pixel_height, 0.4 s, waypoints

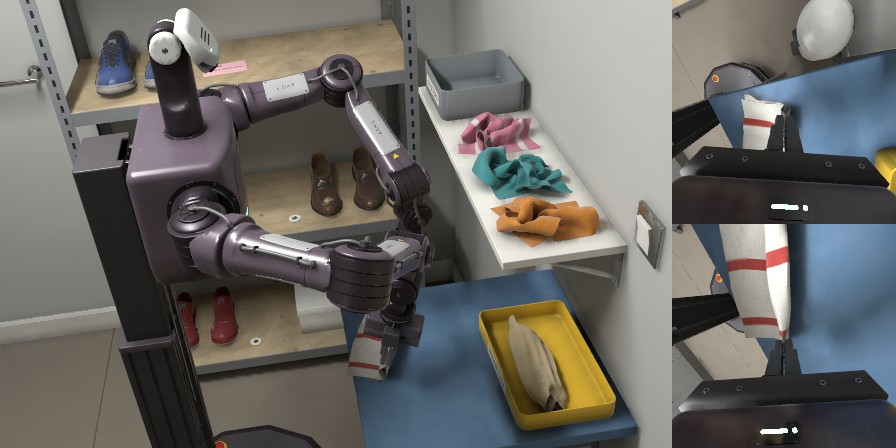R -1 1150 1165, -20 98 5, 95 20 -22, 2. L 51 1149 1392, -12 99 3, 97 13 -22, 2. Base. Camera 1207, -5 57 82, 100 9 0

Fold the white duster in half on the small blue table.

R406368031499500496498 L421295031498500491498 B500500500
